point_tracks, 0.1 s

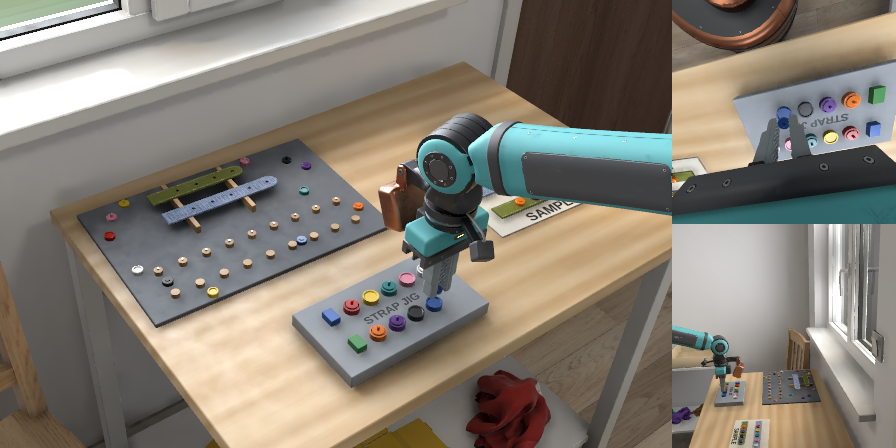R 142 84 1245, -5 76 64, -80 35 -48, 15. Base. Camera 923, 4 -77 -64
0: (447.5, 217.4, 1.168)
1: (445.6, 278.5, 1.254)
2: (426.7, 288.2, 1.237)
base: (0.000, 0.000, 0.000)

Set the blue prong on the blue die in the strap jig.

0: (446.6, 222.9, 1.174)
1: (440.7, 285.4, 1.256)
2: (430.1, 291.0, 1.246)
